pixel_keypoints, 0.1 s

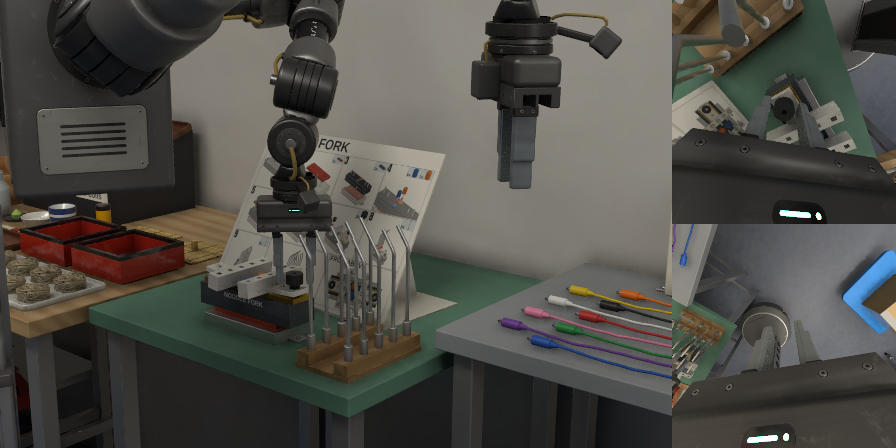R 182 -52 1025, 0 97 24, 16 24 -96, 28. L -63 78 1529, 0 97 24, -100 1 -6, 34. Base. Camera 549, 0 -97 -24

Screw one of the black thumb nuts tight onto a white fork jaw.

R681246500 L457460500443579491473570509 B500500500
